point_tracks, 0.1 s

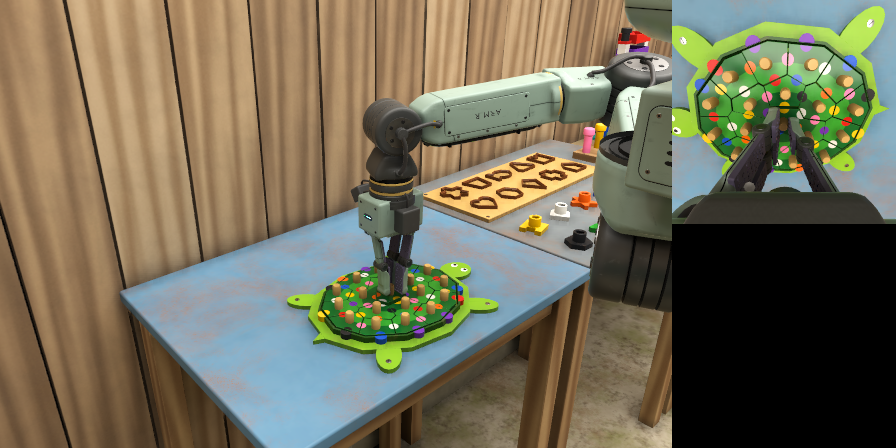R 84 89 892, 3 91 41, -82 25 -51, 11. Base. Camera 497, -3 -91 -41
0: (389.8, 209.1, 0.843)
1: (396.5, 277.1, 0.900)
2: (381.2, 283.1, 0.884)
base: (0.000, 0.000, 0.000)

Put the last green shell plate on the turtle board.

0: (389.8, 212.3, 0.844)
1: (395.5, 280.2, 0.901)
2: (382.1, 285.5, 0.887)
